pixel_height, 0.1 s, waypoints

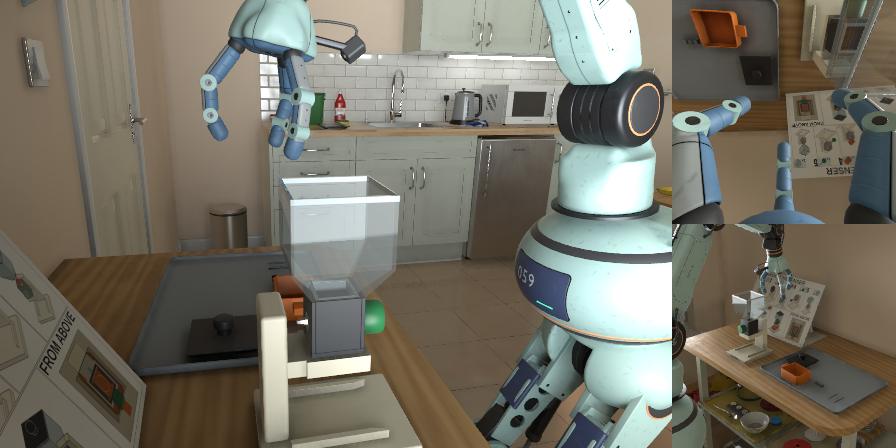R -88 56 546, -20 98 -6, -30 -12 -95, 88, tips 0 -50 146, 57 33 147, -35 20 147. Base. Camera 361, 0 28 96, 100 -1 0

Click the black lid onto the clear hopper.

R246142295501500502493t500504500i500500500m507496500 B499500500
